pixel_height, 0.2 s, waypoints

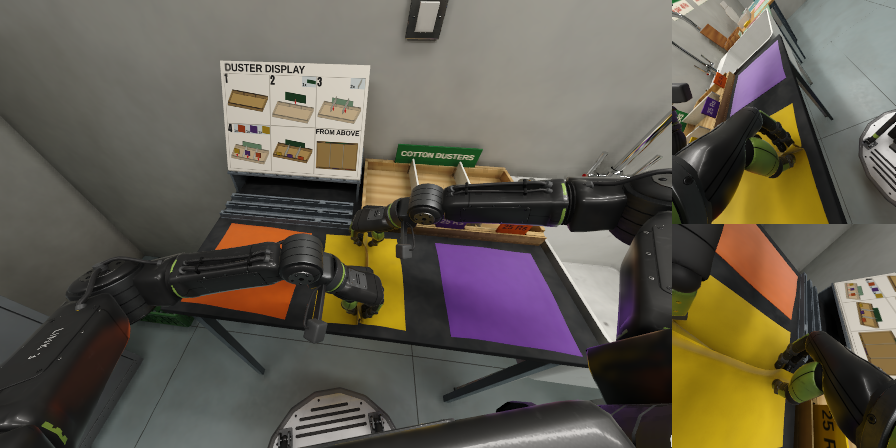R 78 497 398, 2 98 20, -94 -5 34, 14, tips 15 30 124, 24 59 126, 6 58 125, -10 40 66, -21 39 59. L 55 499 208, 2 100 4, -100 2 -6, 8, tips 15 -32 125, 24 -55 126, 6 -55 126, -10 -40 67, -21 -39 60. Base. Head -8 47. Camera 508, 0 73 68, 100 0 0

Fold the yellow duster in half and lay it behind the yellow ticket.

R365241011500500500491t500503500i500494500m500495500r500500500l500500500 L362310009500500500492t500495500i500506499m500506499r500499499l500500500 B500500500
